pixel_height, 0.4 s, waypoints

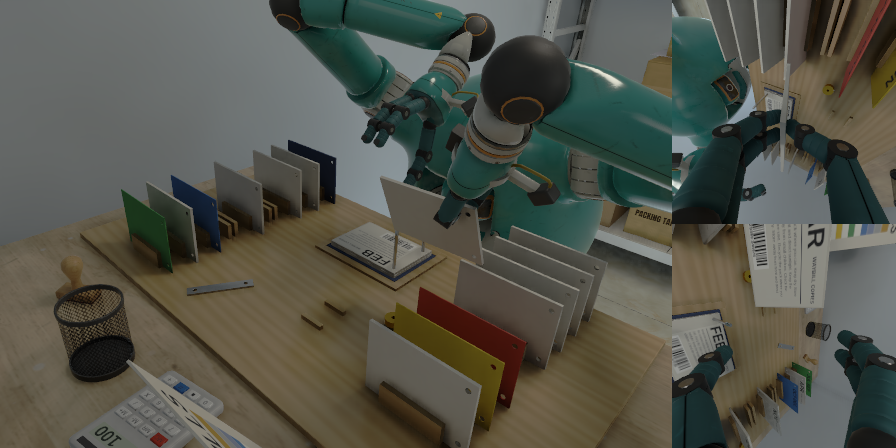R 94 293 744, -52 68 -52, -48 -73 -48, 116, tips 0 -67 145, 12 66 147, -12 66 147. L 157 294 585, -2 82 58, -64 44 -64, 0, tips 0 8 144, 12 -8 146, -12 -8 146. Base. Camera 512, 1 48 88, 100 -2 0

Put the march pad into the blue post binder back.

R393159219i500499500m500500500 L412184222521500480500t500477487i500517491m500517491 B500500500
